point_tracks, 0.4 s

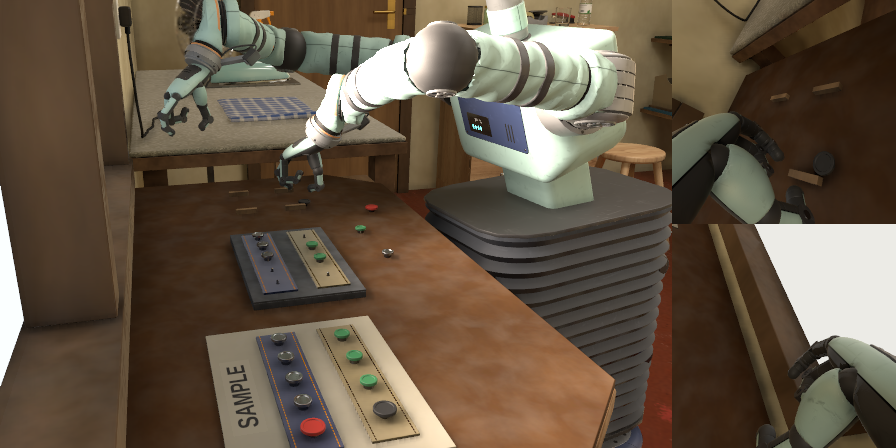R -252 -154 1140, 0 94 34, -65 25 -72, 34, tips 12 8 93, 13 71 94, 6 36 62. L -65 -59 1224, 0 94 33, 92 13 -37, 18, tips 14 -18 90, 14 -61 92, 6 -36 62. Base. Camera 406, 0 -94 -34
0: (181.4, 59.9, 1.100)
1: (199.0, 129.8, 1.159)
2: (173.5, 134.7, 1.121)
3: (0.012, 0.008, 0.093)
4: (0.013, 0.071, 0.094)
5: (0.006, 0.036, 0.062)
10: (297.7, 125.6, 1.184)
11: (308.4, 192.0, 1.217)
12: (289.9, 189.8, 1.230)
13: (0.014, -0.018, 0.090)
14: (0.014, -0.061, 0.092)
15: (0.006, -0.036, 0.062)
base: (0.000, 0.000, 0.000)

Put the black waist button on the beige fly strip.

0: (181.2, 60.1, 1.099)
1: (199.0, 130.0, 1.159)
2: (173.4, 135.0, 1.121)
3: (0.012, 0.007, 0.093)
4: (0.012, 0.072, 0.094)
5: (0.006, 0.036, 0.063)
10: (299.9, 127.0, 1.205)
11: (309.8, 192.4, 1.237)
12: (292.1, 189.7, 1.253)
